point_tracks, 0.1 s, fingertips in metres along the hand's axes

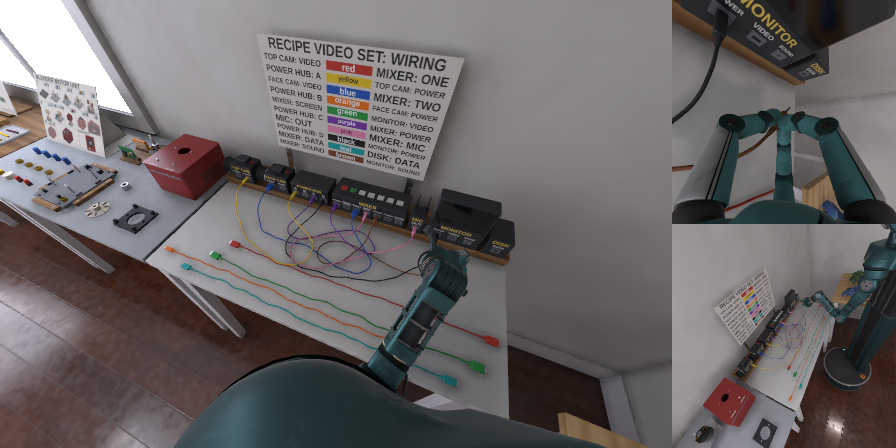R 344 110 693, 76 6 64, 62 20 -76, 1, tips 0 -13 152, 1 0 146, -11 7 151. Base. Head -18 50. Camera 704, 0 -65 -76
0: (438.1, 265.1, 0.616)
1: (456.0, 261.8, 0.701)
2: (463.7, 264.2, 0.685)
3 thumb: (0.000, -0.013, 0.152)
4 index: (0.001, 0.000, 0.146)
5 middle: (-0.011, 0.007, 0.151)
base: (0.000, 0.000, 0.000)
head: (-0.308, 0.869)

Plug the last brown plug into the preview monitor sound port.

0: (446.9, 265.6, 0.615)
1: (458.8, 258.0, 0.709)
2: (466.4, 259.5, 0.695)
3 thumb: (0.000, -0.002, 0.146)
4 index: (-0.001, -0.001, 0.145)
5 middle: (0.000, -0.002, 0.144)
